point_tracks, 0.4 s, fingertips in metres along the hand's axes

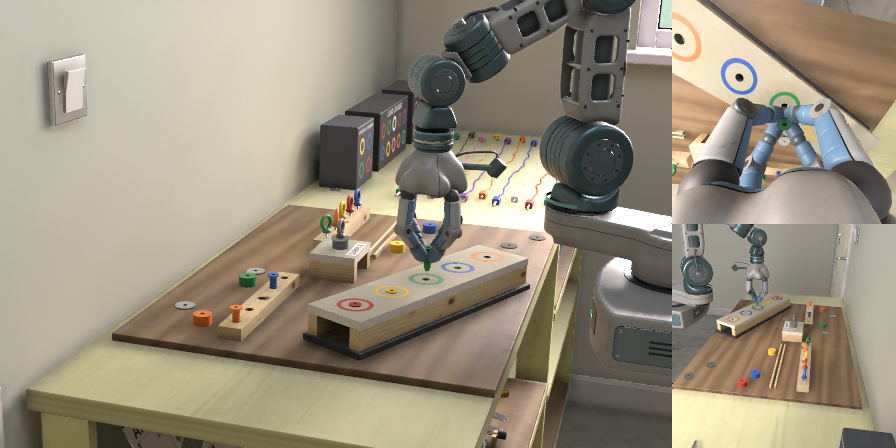R 140 40 1659, -2 96 28, -79 15 -60, 6, tips 0 -13 155, 13 0 156, 0 13 155, -12 0 156. Base. Camera 614, 3 -96 -28
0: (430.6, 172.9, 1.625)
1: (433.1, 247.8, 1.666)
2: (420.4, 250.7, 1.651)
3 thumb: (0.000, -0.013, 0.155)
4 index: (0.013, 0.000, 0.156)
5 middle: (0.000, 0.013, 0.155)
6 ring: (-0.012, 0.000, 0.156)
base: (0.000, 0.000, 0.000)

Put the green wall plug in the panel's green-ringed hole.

0: (429.7, 190.1, 1.633)
1: (430.5, 264.6, 1.672)
2: (421.0, 266.9, 1.660)
3 thumb: (0.000, -0.008, 0.153)
4 index: (0.001, 0.000, 0.149)
5 middle: (0.000, 0.004, 0.151)
6 ring: (0.000, 0.000, 0.150)
